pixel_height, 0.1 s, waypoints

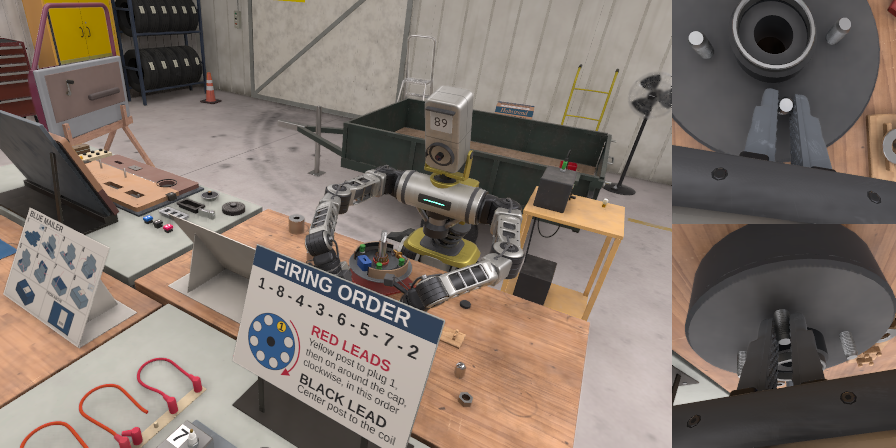R 75 777 950, 42 88 -20, 43 0 90, 12. L 176 777 901, -40 82 41, 71 0 70, 12. Base. Camera 865, 3 47 88, 100 -6 0

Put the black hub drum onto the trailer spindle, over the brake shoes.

R348291145499501500489 L387305145500500501488 B500500500
